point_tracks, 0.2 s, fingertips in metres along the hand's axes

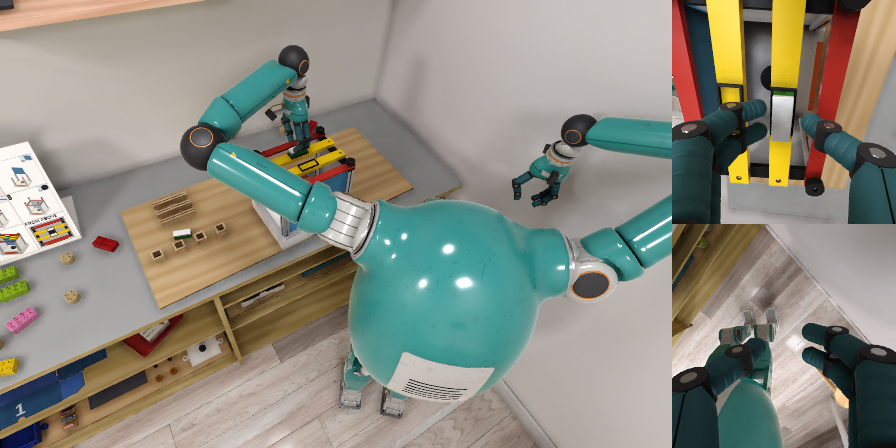R 525 -73 1034, -9 58 81, 97 22 -5, 31, tips 0 -25 145, 12 23 147, -12 23 147. L -115 -230 1059, -7 63 77, -57 -66 49, 29, tips 0 24 145, 12 -23 146, -12 -22 147. Base. Camera 1001, 8 -60 -79
0: (550.5, 165.6, 0.936)
1: (517.2, 194.4, 1.035)
2: (535.7, 198.4, 1.032)
3 thumb: (0.000, -0.025, 0.145)
4 index: (0.012, 0.023, 0.147)
5 middle: (-0.012, 0.023, 0.147)
10: (293.5, 103.8, 0.966)
11: (289.6, 136.4, 1.070)
12: (298.6, 146.1, 1.047)
13 thumb: (0.000, 0.024, 0.145)
14 index: (0.012, -0.023, 0.146)
15 middle: (-0.012, -0.022, 0.147)
base: (0.000, 0.000, 0.000)

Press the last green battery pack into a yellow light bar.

0: (550.3, 165.7, 0.937)
1: (517.1, 194.5, 1.035)
2: (535.5, 198.5, 1.032)
3 thumb: (0.000, -0.024, 0.145)
4 index: (0.012, 0.023, 0.146)
5 middle: (-0.012, 0.023, 0.146)
10: (276.9, 102.6, 0.945)
11: (274.9, 136.2, 1.049)
12: (283.0, 146.2, 1.024)
13 thumb: (0.000, 0.023, 0.146)
